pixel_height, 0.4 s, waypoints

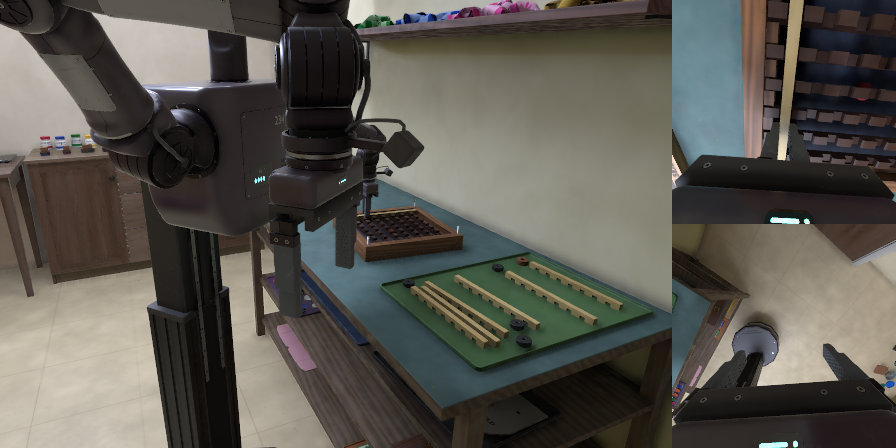R -16 219 445, 0 100 0, -44 0 -90, 110. L 111 544 1646, 0 100 0, 31 0 -95, 12. Base. Camera 608, 0 34 94, 100 0 0

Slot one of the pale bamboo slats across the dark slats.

R319277389500500500500 L365212064500500500511 B500500500
